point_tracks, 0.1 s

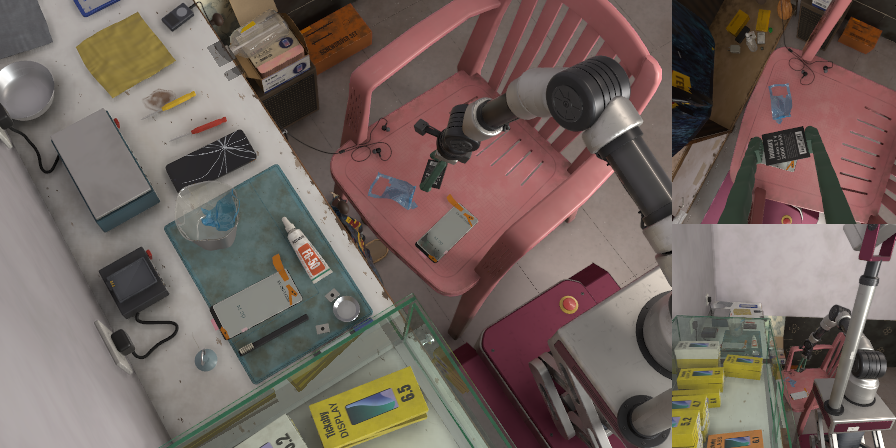R 216 -121 1973, -16 27 95, 33 -89 30, 64. Camera 2442, -2 -35 -94
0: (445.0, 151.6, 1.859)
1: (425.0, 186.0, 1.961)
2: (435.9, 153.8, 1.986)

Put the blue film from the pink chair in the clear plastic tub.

0: (441.5, 143.8, 1.808)
1: (420.2, 176.4, 1.911)
2: (431.6, 147.6, 1.933)
